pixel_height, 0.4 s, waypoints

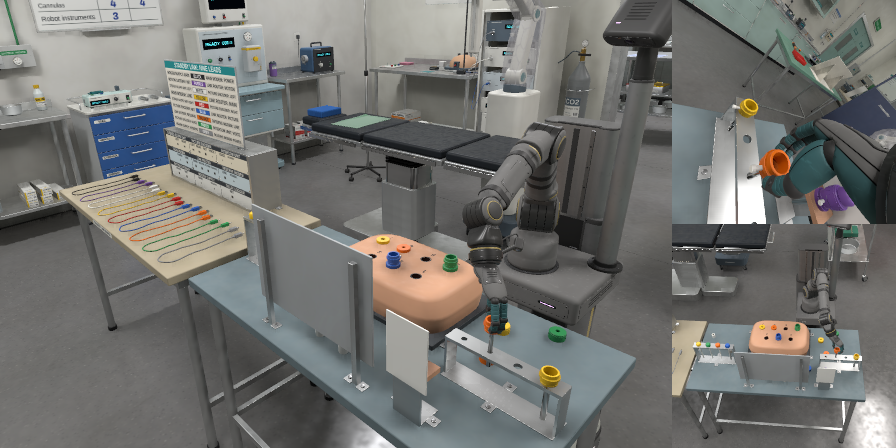R 287 584 814, -1 100 -1, -6 -1 -100, 31, tips 13 16 105, 20 60 106, 5 60 106. Base. Camera 757, -2 40 92, 100 4 0

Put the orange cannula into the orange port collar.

R480284230500500500485t500511498i499493498m500494498 B500501500
